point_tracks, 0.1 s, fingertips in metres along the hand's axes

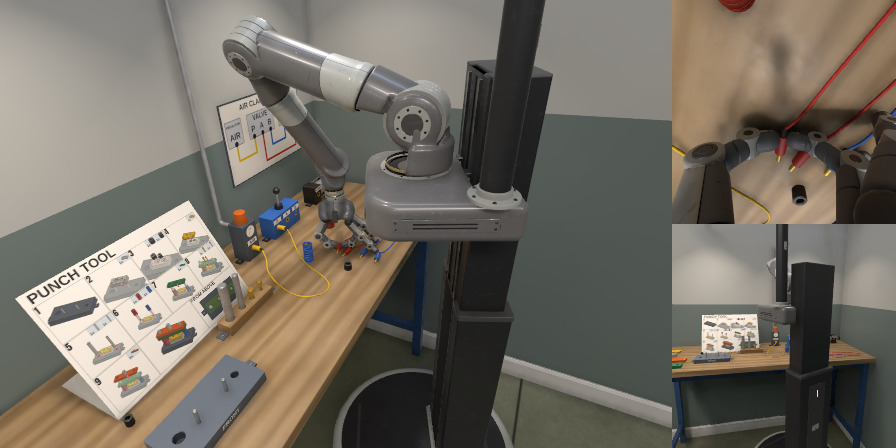R 13 75 1253, 9 89 45, 99 -5 -11, 6, tips 0 -17 157, 30 115 164, 0 12 159, -30 112 167. Base. Camera 693, -6 -87 -50
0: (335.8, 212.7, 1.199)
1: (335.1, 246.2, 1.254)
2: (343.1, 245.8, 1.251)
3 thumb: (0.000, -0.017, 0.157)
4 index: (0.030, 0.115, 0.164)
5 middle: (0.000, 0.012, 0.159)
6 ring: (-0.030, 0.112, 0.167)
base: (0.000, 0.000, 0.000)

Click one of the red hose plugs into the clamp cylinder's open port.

0: (336.1, 207.3, 1.190)
1: (335.1, 241.1, 1.246)
2: (341.3, 241.1, 1.244)
3 thumb: (0.000, 0.004, 0.144)
4 index: (0.030, 0.106, 0.170)
5 middle: (0.000, -0.019, 0.135)
6 ring: (-0.030, 0.108, 0.170)
